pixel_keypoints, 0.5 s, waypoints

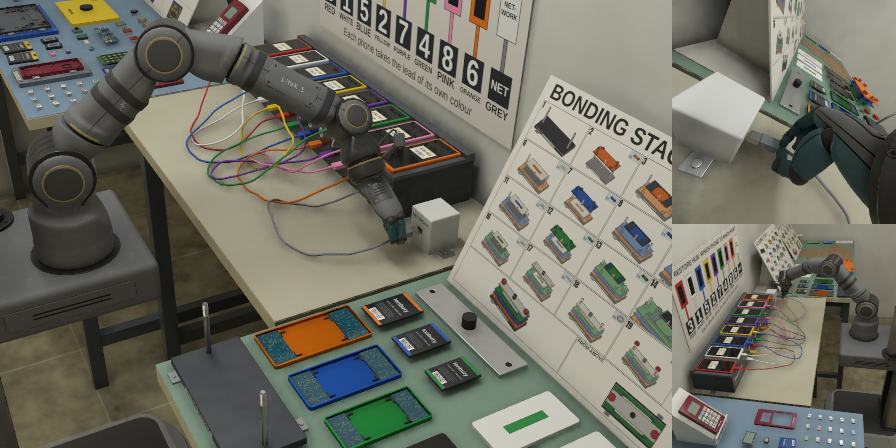R 102 28 1403, 21 78 59, 29 53 -80, 0, tips 13 32 91, 16 44 92, 6 37 58. Base. Camera 802, 2 -84 -54

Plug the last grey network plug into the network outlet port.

R548438500557518500561530497t503508496i502493496m500500501 B500500500
